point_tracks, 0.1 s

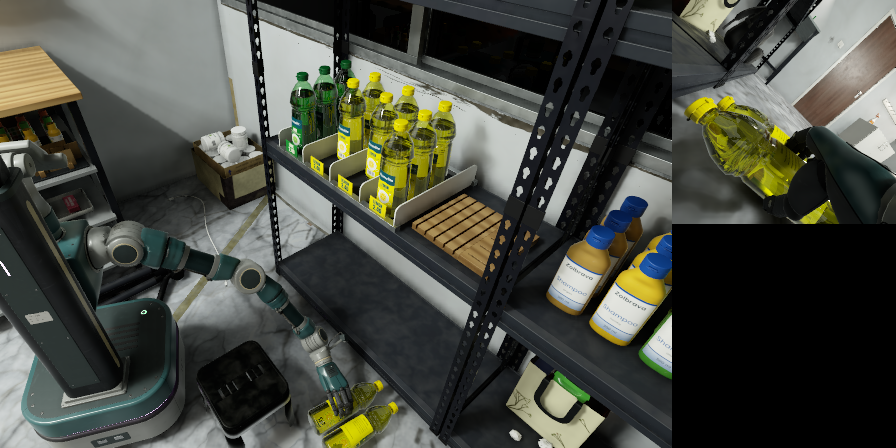R 19 579 1339, 13 97 20, 49 11 -86, 64, tips 17 8 125, 21 86 126, 4 87 126, -13 89 122, -27 85 110. Base. Camera 1360, 1 -77 -64
0: (336.0, 370.0, 1.315)
1: (334.6, 397.4, 1.375)
2: (347.9, 410.1, 1.303)
3: (0.017, 0.008, 0.125)
4: (0.021, 0.086, 0.126)
5: (0.004, 0.087, 0.126)
6: (-0.013, 0.089, 0.122)
7: (-0.027, 0.085, 0.110)
base: (0.000, 0.000, 0.000)

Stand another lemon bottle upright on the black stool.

0: (339.3, 358.3, 1.287)
1: (339.5, 387.9, 1.341)
2: (350.7, 398.0, 1.281)
3: (0.018, 0.047, 0.116)
4: (0.021, 0.066, 0.124)
5: (0.005, 0.077, 0.123)
6: (-0.013, 0.086, 0.122)
7: (-0.027, 0.086, 0.109)
